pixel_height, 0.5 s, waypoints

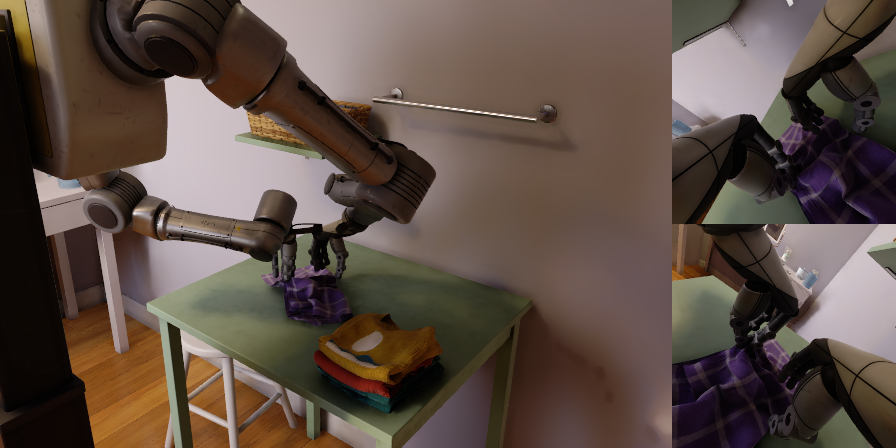R -16 601 1237, -3 100 3, -71 -4 70, 45, tips 14 20 134, 25 81 135, 6 81 136, -11 82 131. L -113 598 1209, 0 100 5, 6 5 -100, 0, tips 17 -39 134, 26 -52 135, 8 -51 135, -11 -51 131. Base. Camera 662, 0 36 93, 100 0 0

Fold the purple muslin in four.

R328276040500500500501t500499500i500500500m500501500r500500500 L287274058500500500501t504469486i494517492m497509495 B500501500
